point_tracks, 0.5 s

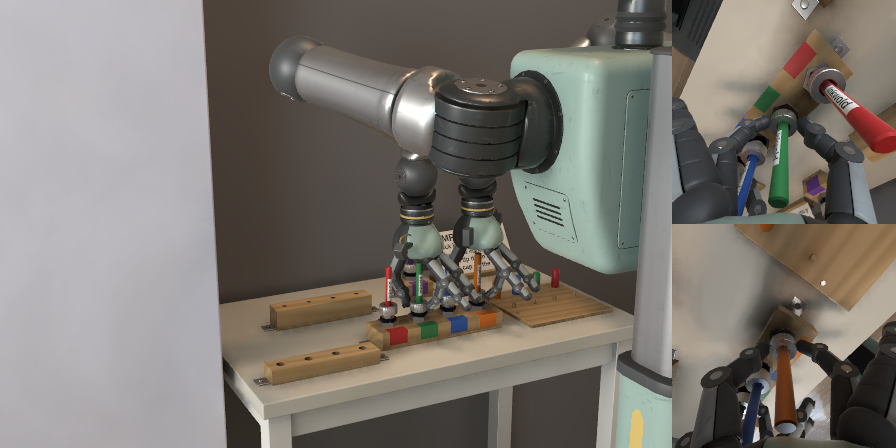R 265 123 1710, 4 96 26, 87 9 -48, 30, tips 0 -26 145, 23 103 129, 0 22 147, -23 102 130. L 149 138 1660, 4 97 25, -87 -9 49, 28, tips 0 23 145, 23 -103 129, 0 -23 147, -23 -102 129. Base. Camera 647, -2 -96 -27
0: (476.6, 226.9, 1.678)
1: (464.3, 287.0, 1.722)
2: (489.4, 290.4, 1.698)
3: (0.000, -0.026, 0.145)
4: (0.023, 0.103, 0.129)
5: (0.000, 0.022, 0.147)
6: (-0.023, 0.102, 0.130)
10: (416.4, 235.4, 1.630)
11: (405.3, 297.4, 1.672)
12: (429.4, 301.0, 1.648)
13: (0.000, 0.023, 0.145)
14: (0.023, -0.103, 0.129)
15: (0.000, -0.023, 0.147)
16: (-0.023, -0.102, 0.129)
base: (0.000, 0.000, 0.000)

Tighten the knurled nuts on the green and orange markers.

0: (476.6, 227.0, 1.678)
1: (469.5, 287.7, 1.717)
2: (484.2, 289.8, 1.702)
3: (0.000, 0.009, 0.128)
4: (0.023, 0.093, 0.137)
5: (0.000, -0.023, 0.118)
6: (-0.023, 0.093, 0.137)
10: (416.5, 235.8, 1.631)
11: (410.3, 298.5, 1.668)
12: (424.7, 300.7, 1.653)
13: (0.000, -0.010, 0.129)
14: (0.023, -0.092, 0.138)
15: (0.000, 0.025, 0.118)
16: (-0.023, -0.091, 0.138)
